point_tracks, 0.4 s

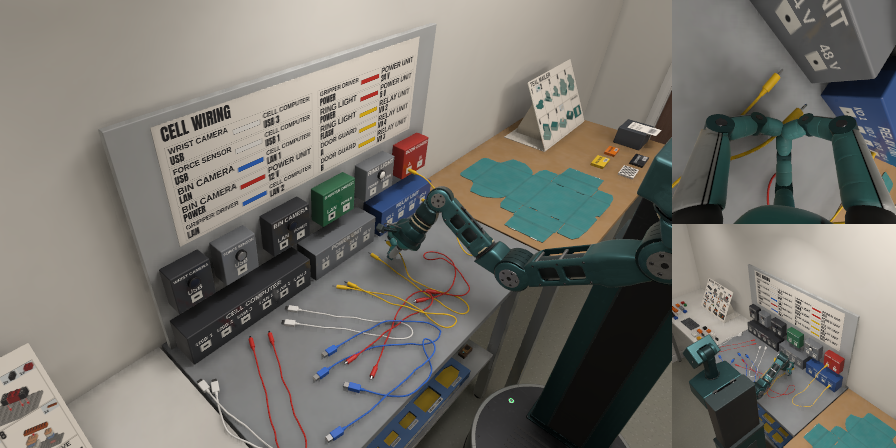R 174 70 1433, -30 37 88, 51 -72 48, 1, tips 0 -10 137, 5 3 134, -9 5 138. Base. Camera 976, 1 -79 -61
0: (409.7, 232.1, 1.328)
1: (390.8, 248.6, 1.428)
2: (393.8, 243.6, 1.438)
3: (0.000, -0.010, 0.137)
4: (0.005, 0.003, 0.134)
5: (-0.009, 0.005, 0.138)
base: (0.000, 0.000, 0.000)

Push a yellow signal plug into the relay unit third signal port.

0: (440.7, 232.2, 1.268)
1: (416.8, 245.2, 1.371)
2: (419.9, 240.0, 1.380)
3: (0.000, 0.004, 0.126)
4: (-0.007, -0.004, 0.123)
5: (0.009, -0.006, 0.121)
